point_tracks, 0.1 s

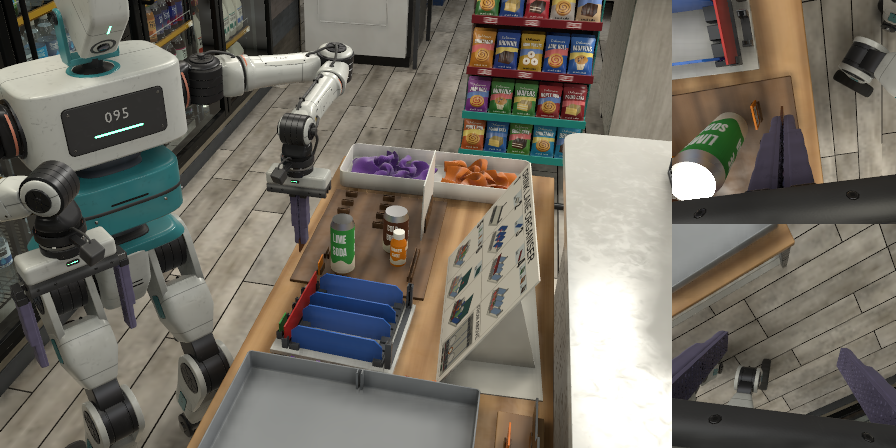R -379 172 1106, 1 85 53, -78 34 -52, 128. L -76 28 1601, 2 84 54, -96 -13 23, 2. Base. Camera 968, -1 -85 -53
0: (69.9, 272.1, 1.042)
1: (131.1, 316.4, 1.145)
2: (37.4, 357.2, 1.067)
10: (298.2, 188.2, 1.537)
11: (296.0, 234.9, 1.604)
12: (305.4, 236.2, 1.599)
base: (0.000, 0.000, 0.000)

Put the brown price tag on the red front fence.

0: (70.0, 272.3, 1.042)
1: (131.2, 316.6, 1.145)
2: (37.5, 357.4, 1.067)
10: (290.9, 196.1, 1.495)
11: (289.0, 243.8, 1.562)
12: (297.9, 245.1, 1.557)
